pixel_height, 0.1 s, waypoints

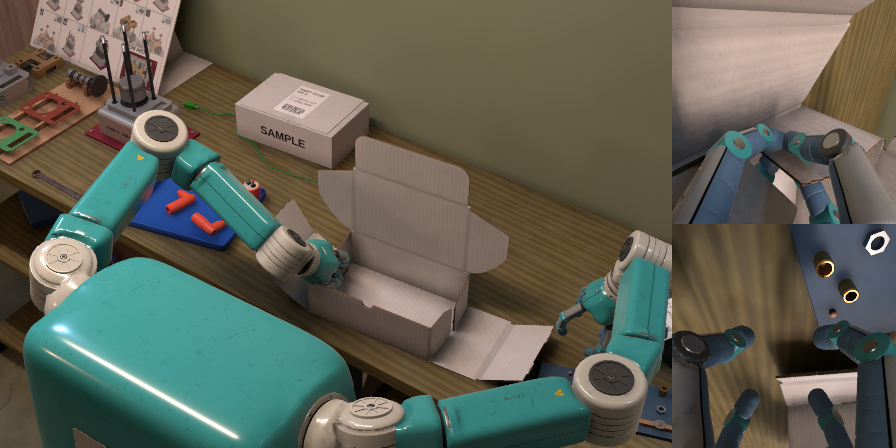R 398 1224 1168, -27 94 20, -96 -24 -14, 60, tips 0 -37 123, 36 0 123, 0 36 123, -37 0 123. L -18 1258 1367, 40 70 59, -34 -48 80, 1, tips 0 7 121, 7 0 122, 0 -7 122, -7 0 122. Base. Camera 1296, -1 64 76, 100 1 0

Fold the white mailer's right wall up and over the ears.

R584333057500499499501t500500500i500500500m500500500r500500500 L334271025504499499499t500474478i462500460m500537462r537500462 B500500500
